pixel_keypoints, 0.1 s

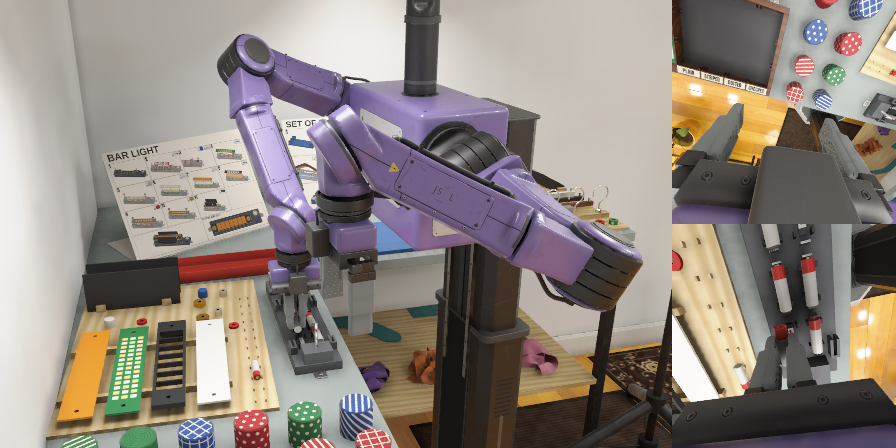R -78 187 1339, 0 93 36, 98 -8 20, 13. L 12 103 872, 1 93 36, -33 -33 88, 94. Base. Camera 1540, -1 -93 -36

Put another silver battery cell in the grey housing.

R464570500461654500471652499 L508488500 B500500500
